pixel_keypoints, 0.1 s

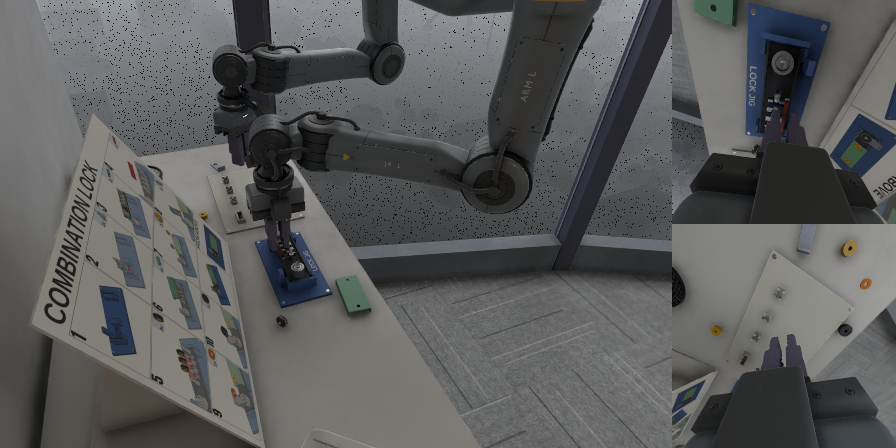R -218 -152 1044, -2 80 60, 46 -52 72, 11. L -109 31 865, -2 80 60, -93 21 -31, 13. Base. Camera 595, 2 -80 -60

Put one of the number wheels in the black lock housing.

R404334483406415479413402490 L439431472435517474451511474 B500500500
